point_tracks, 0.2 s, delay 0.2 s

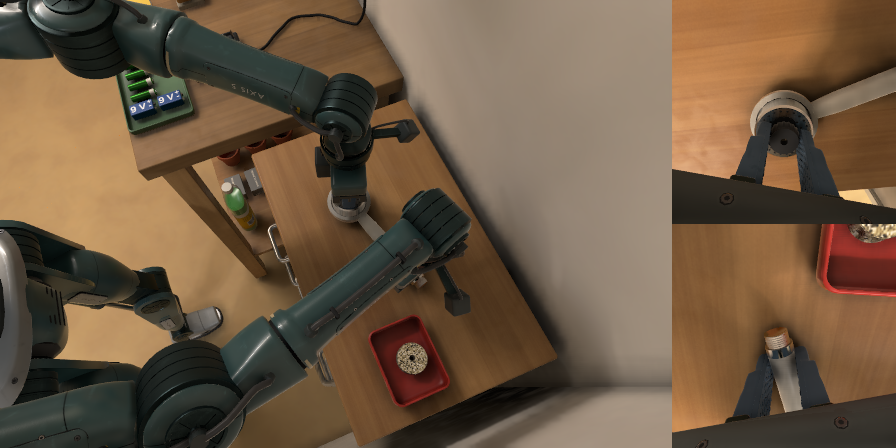R 118 73 636, 4 36 93, -78 59 -19, 23. L 20 -53 651, 4 38 92, 4 92 -38, 27. Base. Camera 636, -5 -38 -92
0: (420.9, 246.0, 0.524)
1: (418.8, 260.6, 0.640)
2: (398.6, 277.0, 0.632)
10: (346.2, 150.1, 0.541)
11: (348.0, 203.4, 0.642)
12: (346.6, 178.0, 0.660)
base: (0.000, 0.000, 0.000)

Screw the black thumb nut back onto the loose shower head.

0: (420.9, 246.1, 0.523)
1: (413.4, 264.8, 0.638)
2: (404.1, 272.6, 0.634)
10: (346.4, 150.0, 0.541)
11: (348.3, 206.2, 0.641)
12: (346.7, 175.3, 0.662)
